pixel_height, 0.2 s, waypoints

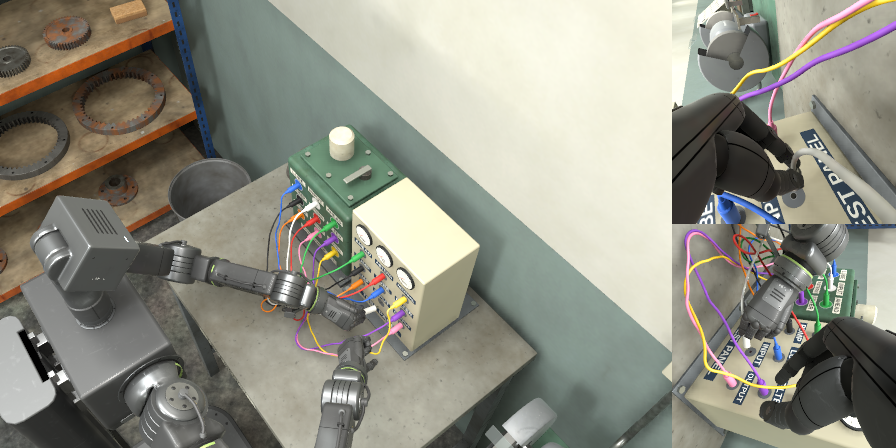R 55 1257 569, 63 69 36, -49 -1 87, 9, tips 13 24 105, 12 55 106, 5 36 62, -8 34 55, -18 33 50. L 44 1382 733, 65 59 47, -58 0 81, 0, tips 11 -30 105, 15 -44 106, 6 -37 54, -9 -36 48, -18 -35 43. Base. Camera 1464, -1 81 59, 100 1 0

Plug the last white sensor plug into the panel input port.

R368355207500500500499t500500500i500500500m500500500r500500500l500500500 L361310084500500500501t502488496i500511496m500500500r500500500l500500500
